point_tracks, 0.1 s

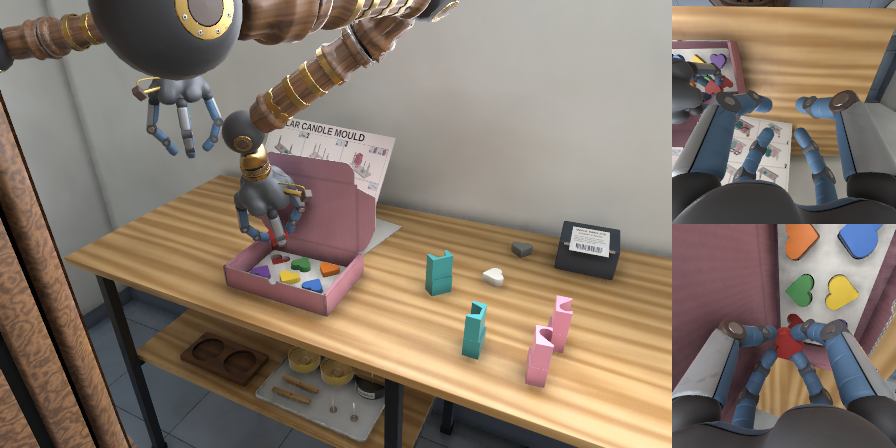R -136 17 1110, 14 68 72, -93 33 -13, 36, tips 0 -26 178, 27 0 179, 0 29 178, -27 0 178. L -340 -182 1104, 4 89 46, -95 17 -24, 53, tips 0 36 179, 36 0 179, 0 -36 178, -37 0 179. Base. Camera 1425, -4 -88 -47
0: (263.8, 192.8, 1.024)
1: (288.1, 226.1, 1.114)
2: (265.2, 234.2, 1.106)
3: (0.000, -0.026, 0.178)
4: (0.027, 0.000, 0.179)
5: (0.000, 0.029, 0.178)
6: (-0.027, 0.000, 0.178)
10: (179.2, 92.6, 1.048)
11: (172.6, 146.9, 1.095)
12: (205.0, 142.9, 1.113)
13: (0.000, 0.036, 0.179)
14: (0.036, 0.000, 0.179)
15: (0.000, -0.036, 0.178)
16: (-0.037, 0.000, 0.179)
base: (0.000, 0.000, 0.000)

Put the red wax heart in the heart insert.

0: (262.4, 192.1, 1.028)
1: (283.6, 226.4, 1.117)
2: (266.8, 232.2, 1.111)
3: (0.000, -0.018, 0.174)
4: (0.013, 0.000, 0.172)
5: (0.000, 0.016, 0.172)
6: (-0.014, 0.000, 0.172)
10: (179.4, 92.6, 1.047)
11: (172.7, 146.9, 1.094)
12: (205.3, 142.8, 1.112)
14: (0.036, 0.000, 0.178)
15: (0.000, -0.036, 0.179)
